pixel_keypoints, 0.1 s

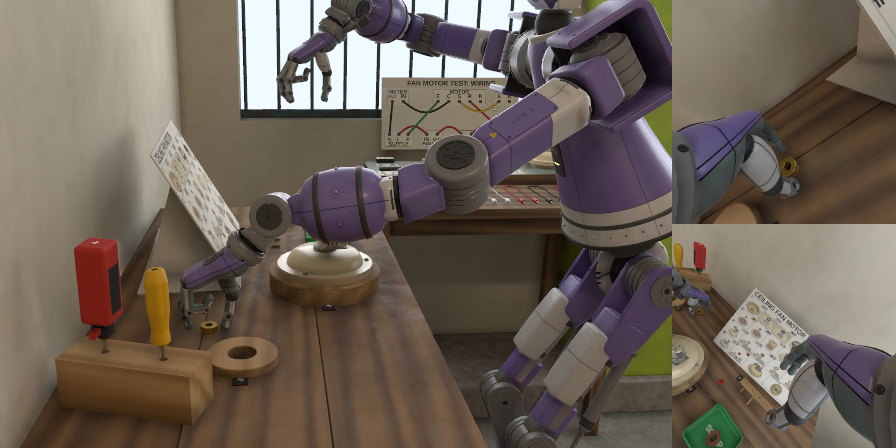R -63 -279 1523, -2 96 29, -94 8 -32, 62, tips 15 8 124, 24 85 125, 6 85 125, -10 40 66. L -214 162 1152, -7 96 29, 100 4 9, 27, tips 15 -17 125, 15 -75 125, 6 -44 74, -10 -40 66. Base. Camera 509, 1 -96 -29

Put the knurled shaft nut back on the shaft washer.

R471224500486307499453309501t500500500i499500500m500500500r500500500 L371545501384647500358646501t500499500i500500500m500500500r500500500 B500500500
